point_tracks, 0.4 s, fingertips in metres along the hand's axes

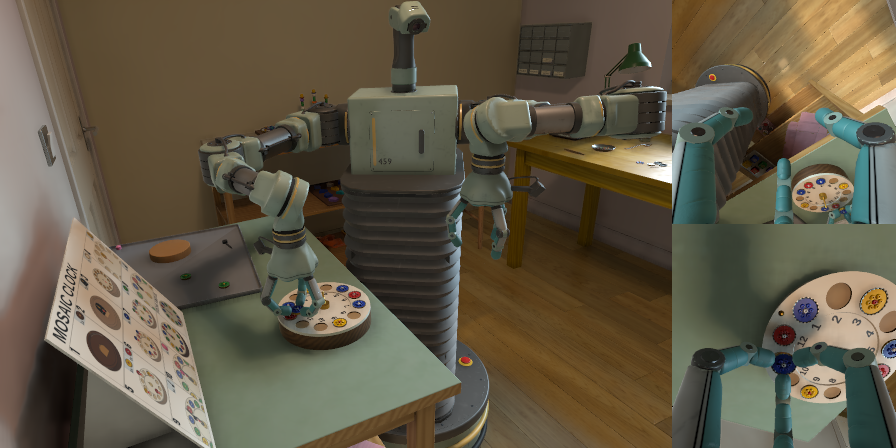R -74 169 919, 6 91 40, 94 -19 29, 23, tips 0 -20 133, 17 9 133, -17 9 132. L 294 36 950, 6 92 39, 24 37 -90, 80, tips 0 48 147, 42 -24 147, -41 -24 146. Base. Camera 1368, -6 -92 -39
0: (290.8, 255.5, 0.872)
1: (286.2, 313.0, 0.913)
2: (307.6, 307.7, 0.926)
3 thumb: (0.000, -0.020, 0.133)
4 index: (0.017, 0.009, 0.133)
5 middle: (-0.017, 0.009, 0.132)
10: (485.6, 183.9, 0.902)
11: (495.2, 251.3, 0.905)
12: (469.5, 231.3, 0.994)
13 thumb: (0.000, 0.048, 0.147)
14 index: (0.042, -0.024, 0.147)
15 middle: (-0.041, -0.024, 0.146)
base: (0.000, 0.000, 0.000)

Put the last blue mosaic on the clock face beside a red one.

0: (296.1, 262.3, 0.862)
1: (295.0, 319.6, 0.905)
2: (309.0, 315.9, 0.913)
3 thumb: (0.000, -0.017, 0.131)
4 index: (0.013, 0.007, 0.131)
5 middle: (-0.014, 0.007, 0.130)
10: (485.4, 183.9, 0.903)
11: (495.1, 251.3, 0.905)
12: (469.4, 231.2, 0.994)
13 thumb: (0.000, 0.048, 0.146)
14 index: (0.041, -0.024, 0.147)
15 middle: (-0.041, -0.023, 0.146)
